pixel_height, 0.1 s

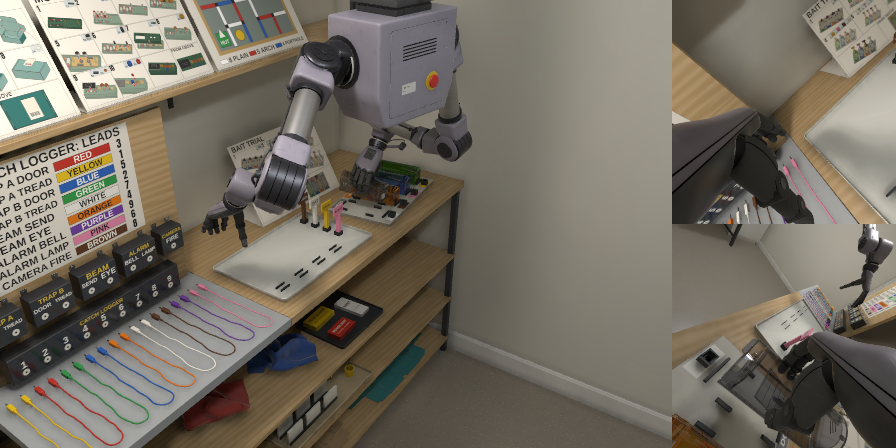R 89 947 1980, -18 98 13, -45 4 -89, 50, tips 15 12 124, 23 77 125, 5 77 125, -13 76 122, -34 73 109. L -308 856 1488, 0 100 0, 68 0 -73, 96, tips 15 12 123, 26 -105 124, 5 -106 125, -16 -106 122, -40 -102 103. Base. Camera 1060, -1 49 87, 100 2 0

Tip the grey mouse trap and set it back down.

R366192087491502492485t501517498i499491499m500494499r500497500l500499500 L231235204500500500500 B500500500
